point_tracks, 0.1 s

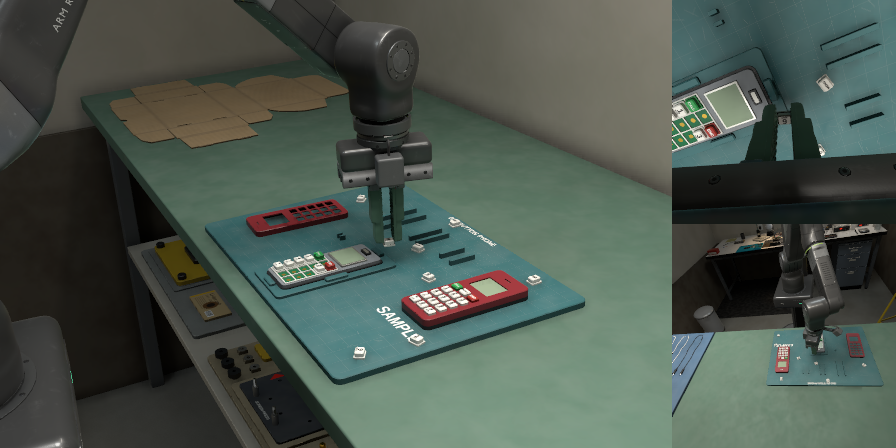R 65 9 1104, 7 91 41, 99 -12 10, 12. Base. Camera 507, -6 -91 -40
0: (382.1, 140.3, 1.055)
1: (374.1, 231.5, 1.103)
2: (398.8, 228.5, 1.106)
base: (0.000, 0.000, 0.000)

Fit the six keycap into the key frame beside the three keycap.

0: (362.3, 144.4, 1.046)
1: (357.7, 237.9, 1.088)
2: (376.6, 231.5, 1.102)
